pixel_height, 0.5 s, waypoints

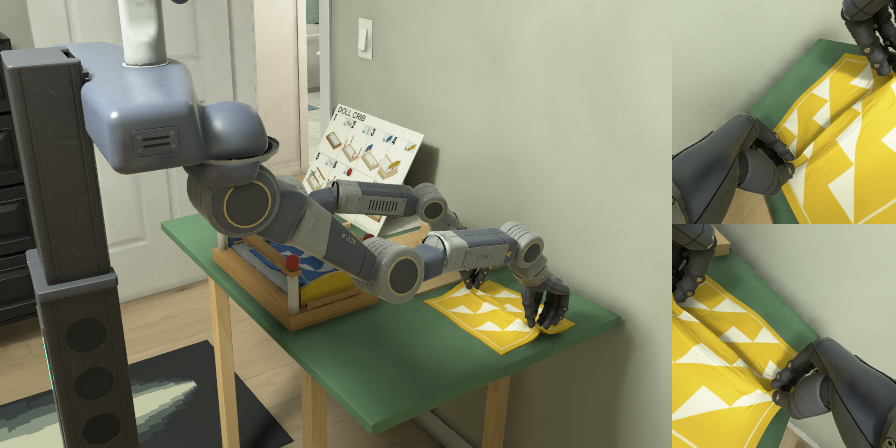R 403 745 1238, -1 100 0, 76 1 66, 0, tips 14 36 124, 23 49 125, 5 50 126, -13 47 122, -28 49 109. L 303 748 1394, 0 100 0, -93 0 -36, 0, tips 15 -40 123, 20 -54 126, 4 -52 124, -12 -49 122, -27 -51 109. Base. Camera 783, 0 40 92, 100 0 0

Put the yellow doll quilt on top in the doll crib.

R535311055500500500500t504524491i496485494m500491496r500500500l500500500 L472276052t502482493i500515494m501505498r500500500l500501500 B500500500
